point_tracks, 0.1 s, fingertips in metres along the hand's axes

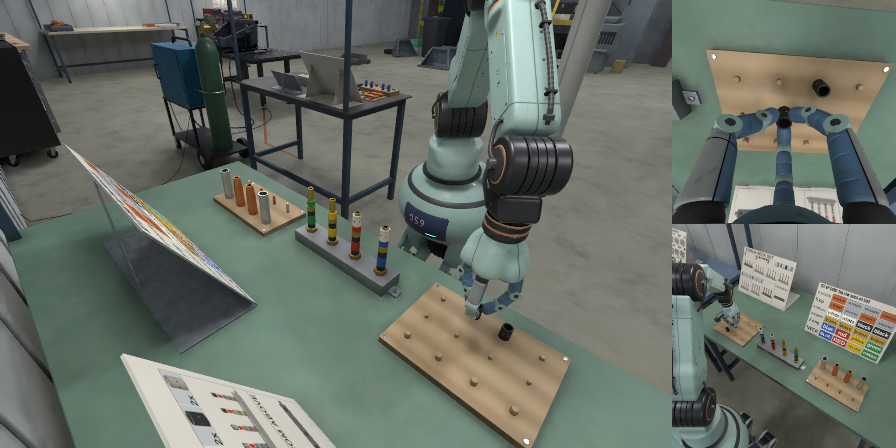R 236 136 558, -1 83 55, 33 52 -79, 13, tips 0 -15 146, 13 7 146, -12 7 146. Base. Camera 496, 2 -83 -56
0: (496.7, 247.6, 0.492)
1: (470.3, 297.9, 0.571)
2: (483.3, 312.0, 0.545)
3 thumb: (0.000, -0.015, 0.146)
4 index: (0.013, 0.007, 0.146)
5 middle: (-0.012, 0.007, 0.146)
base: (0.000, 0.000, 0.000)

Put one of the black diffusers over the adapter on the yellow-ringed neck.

0: (486.5, 217.6, 0.483)
1: (463.5, 275.3, 0.557)
2: (471.4, 283.3, 0.542)
3 thumb: (0.000, -0.005, 0.142)
4 index: (0.001, 0.000, 0.139)
5 middle: (0.000, 0.000, 0.139)
